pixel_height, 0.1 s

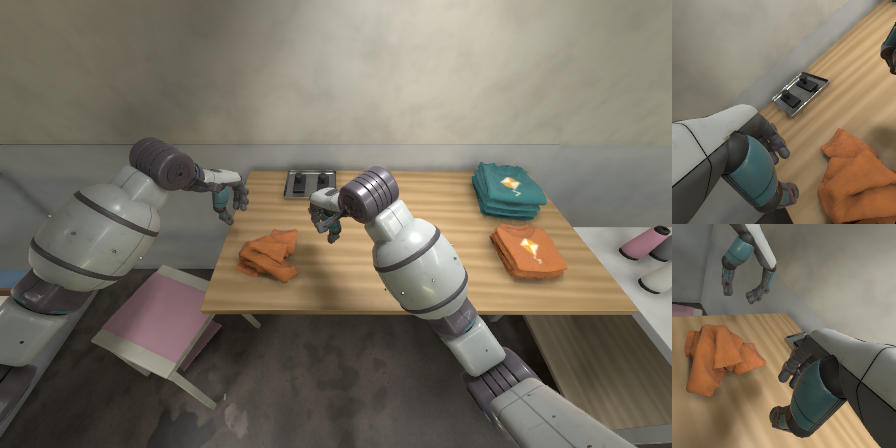R -28 531 459, -4 100 5, -51 -7 86, 40, tips 21 28 153, 30 88 155, 6 88 154. L -287 526 522, -1 100 -5, -26 -5 -96, 40, tips 22 -28 153, 30 -88 154, 6 -89 155. Base. Head 0 48. Camera 673, 0 74 67, 100 0 0

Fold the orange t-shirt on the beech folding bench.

R321230135507487506501t500500500 L234211147500500500499t500500500i500500500m500500500 B500500500
